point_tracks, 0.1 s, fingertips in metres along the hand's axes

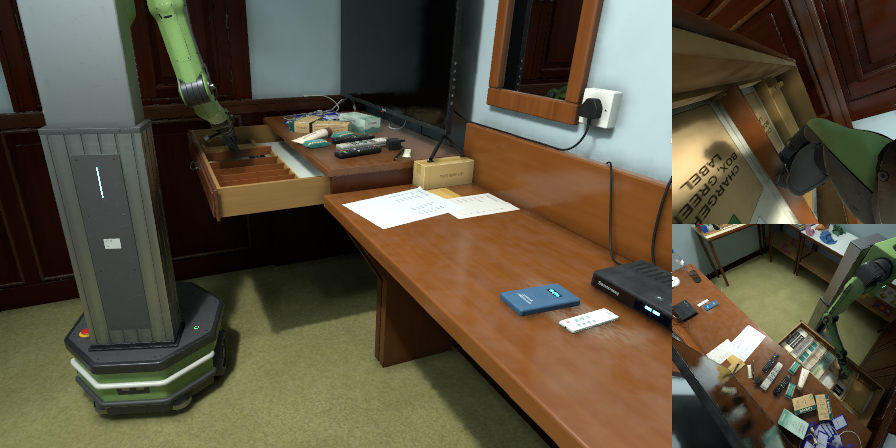R -407 -296 1957, 41 67 62, -45 -45 77, 0, tips 15 40 124, 23 54 125, 6 54 125, -10 43 56. Base. Camera 1226, 0 -92 -39
0: (219.8, 127.9, 1.882)
1: (236.8, 151.8, 1.949)
2: (235.5, 150.2, 1.964)
3 thumb: (0.015, 0.040, 0.124)
4 index: (0.023, 0.054, 0.125)
5 middle: (0.006, 0.054, 0.125)
6 ring: (-0.010, 0.043, 0.056)
base: (0.000, 0.000, 0.000)

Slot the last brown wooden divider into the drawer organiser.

0: (220.0, 129.1, 1.884)
1: (236.9, 153.0, 1.951)
2: (235.6, 151.3, 1.967)
3 thumb: (0.015, 0.054, 0.118)
4 index: (0.022, 0.047, 0.122)
5 middle: (0.006, 0.048, 0.122)
